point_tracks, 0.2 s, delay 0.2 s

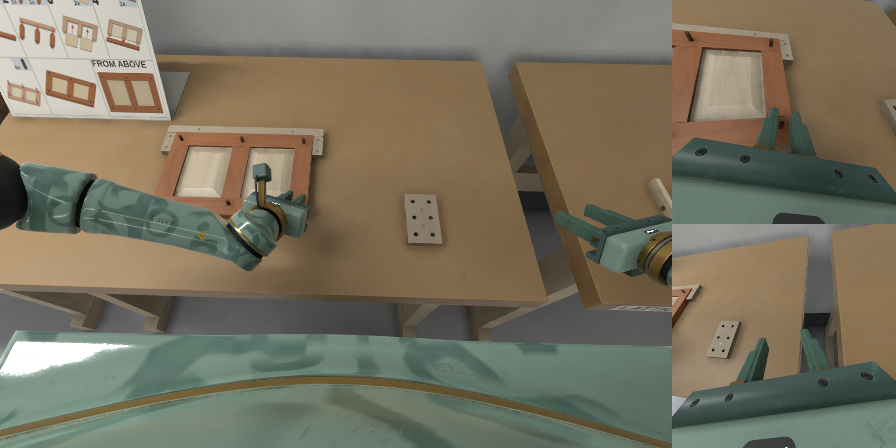R 406 -14 531, -20 -43 88, 97 -21 12, 46. L -85 -53 657, 23 -37 90, 95 27 -14, 17. Base. Camera 1469, 0 -47 -88
0: (655.6, 250.7, 0.425)
1: (560.1, 218.6, 0.527)
2: (594.7, 210.6, 0.535)
10: (269.8, 218.0, 0.549)
11: (302.5, 199.8, 0.654)
12: (285.5, 195.1, 0.659)
base: (0.000, 0.000, 0.000)

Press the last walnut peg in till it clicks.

0: (655.8, 250.8, 0.425)
1: (560.2, 218.6, 0.527)
2: (594.8, 210.7, 0.535)
10: (269.6, 217.5, 0.547)
11: (298.6, 198.2, 0.653)
12: (289.3, 195.6, 0.656)
